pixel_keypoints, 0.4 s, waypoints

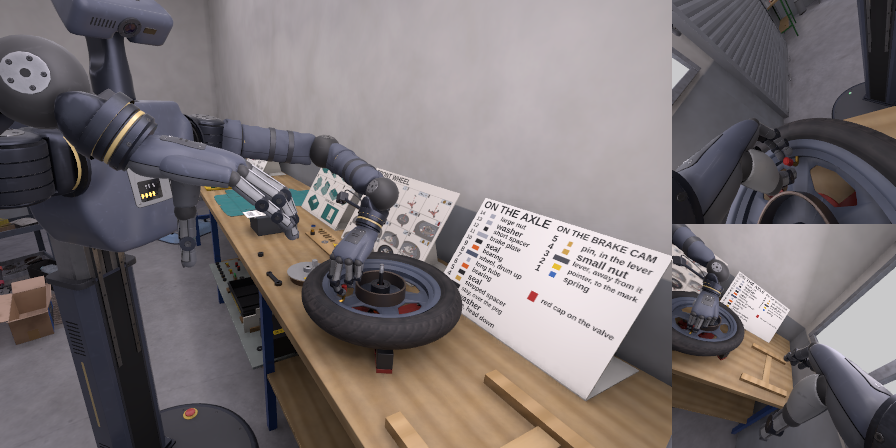R -110 18 411, 23 89 39, 93 -32 18, 96, tips 15 -11 124, 21 103 125, 4 105 126, -13 105 122, -28 103 103. L 20 137 810, -2 94 35, 65 -25 71, 18, tips 15 -30 125, 23 -63 126, 7 -64 126, -10 -40 66, -21 -39 60. Base. Camera 523, 2 -94 -34

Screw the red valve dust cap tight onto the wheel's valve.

R363366503352545502451497502t500500500i500501500m501500500r500501500l500500500 L508515504507582512506596493t500500500i501500500m500500500r500500500l500500500 B500500500
